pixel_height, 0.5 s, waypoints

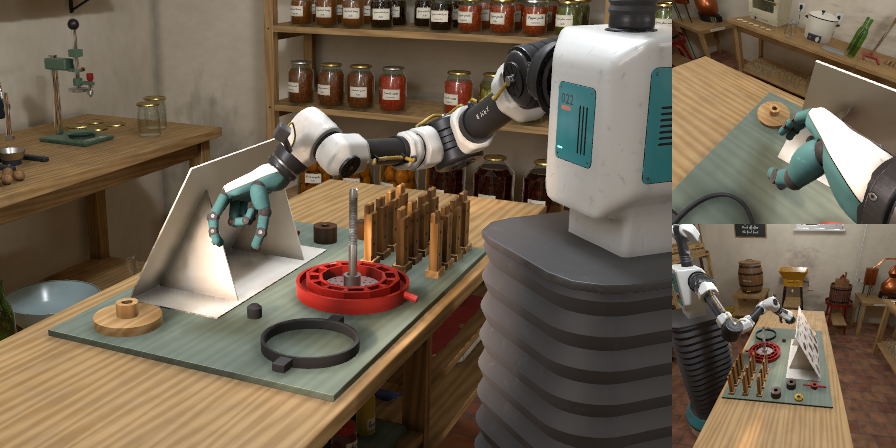R -165 478 1487, -13 90 -41, -95 0 30, 54, tips 15 13 124, 24 81 126, 6 82 126, -10 40 66, -21 39 60. Base. Camera 639, 0 29 96, 100 0 0

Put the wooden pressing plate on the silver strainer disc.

R238237161499500500501t499500500i500500500r500500500l500500500 B522522539
